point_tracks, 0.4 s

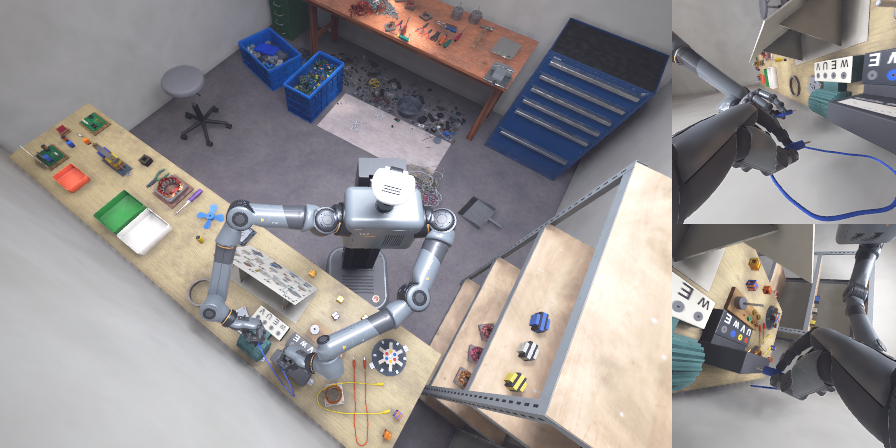R -299 450 1177, 23 95 22, 95 -27 16, 0, tips 24 40 123, 25 63 123, 6 40 65, -13 37 60. L -192 512 1108, -65 70 30, 57 71 -41, 0, tips 26 -41 123, 25 -64 125, 6 -40 65, -13 -37 59. Base. Camera 1517, 2 -43 -90
0: (246.8, 314.0, 1.150)
1: (253.4, 342.9, 1.175)
2: (258.7, 341.1, 1.179)
3: (0.024, 0.040, 0.123)
4: (0.025, 0.063, 0.123)
5: (0.006, 0.040, 0.065)
6: (-0.013, 0.037, 0.060)
10: (302.1, 347.2, 1.073)
11: (282.5, 369.1, 1.104)
12: (279.7, 364.1, 1.112)
13: (0.026, -0.041, 0.123)
14: (0.025, -0.064, 0.125)
15: (0.006, -0.040, 0.065)
16: (-0.013, -0.037, 0.059)
base: (0.000, 0.000, 0.000)

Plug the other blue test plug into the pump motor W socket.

0: (250.2, 312.3, 1.182)
1: (259.0, 339.8, 1.208)
2: (263.9, 337.6, 1.212)
3: (0.027, 0.058, 0.116)
4: (0.024, 0.046, 0.117)
5: (0.006, 0.041, 0.065)
6: (-0.013, 0.037, 0.059)
10: (303.5, 345.1, 1.116)
11: (284.5, 366.2, 1.147)
12: (281.9, 361.3, 1.156)
13: (0.027, -0.061, 0.115)
14: (0.024, -0.047, 0.119)
15: (0.006, -0.039, 0.065)
16: (-0.013, -0.037, 0.060)
